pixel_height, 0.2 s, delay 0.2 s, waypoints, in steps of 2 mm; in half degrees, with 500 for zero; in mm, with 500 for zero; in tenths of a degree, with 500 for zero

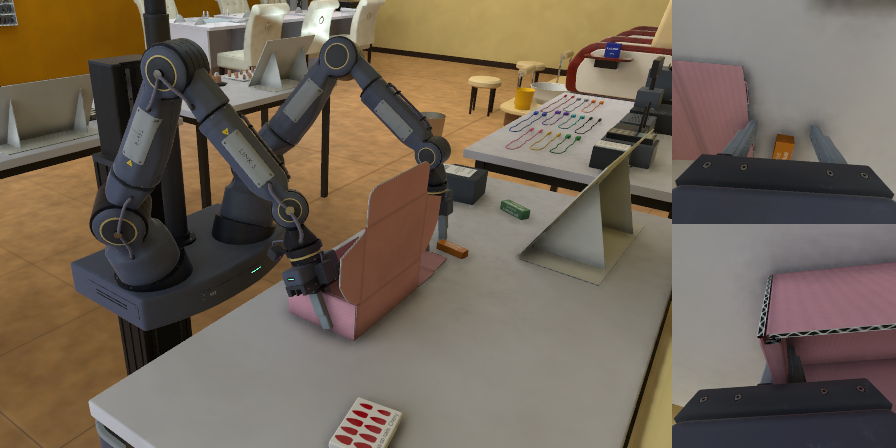R 6 608 878, 35 90 -26, 59 0 80, 9. L 260 615 1239, 11 99 -6, 63 -2 77, 75. Base. Camera 1409, 1 42 91, 100 -3 0

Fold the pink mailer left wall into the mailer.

R329319400500500497491 L432237401472500475501 B500500500
